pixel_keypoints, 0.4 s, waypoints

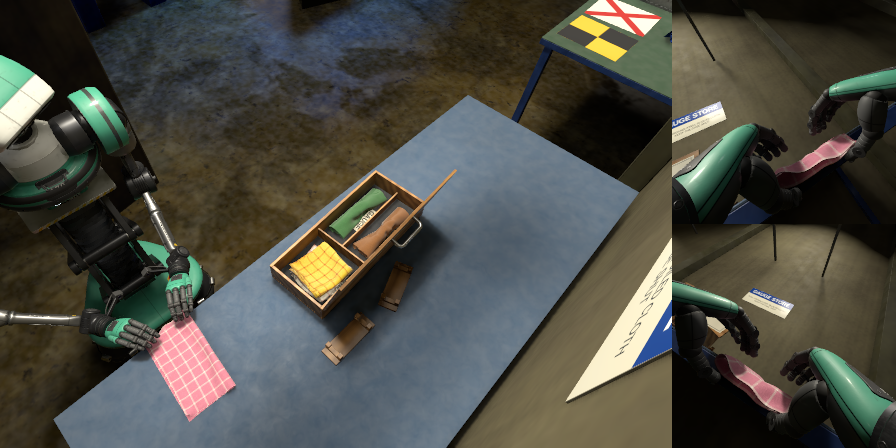R -535 337 1266, 86 49 17, 39 -40 -83, 55, tips 15 12 124, 21 82 125, 4 82 125, -13 82 122, -27 84 109. L -472 280 1305, 27 95 -15, -15 20 97, 55, tips 15 -12 125, 21 -82 125, 4 -82 125, -12 -82 122, -27 -84 109. Base. Camera 2069, 2 -57 -82

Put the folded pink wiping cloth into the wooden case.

R279640494317671491318665497t500500500i500500500m500500500r500500500l500500501 L335577494345634491340635497t500500500i500501500r500500500l500500500 B500500500
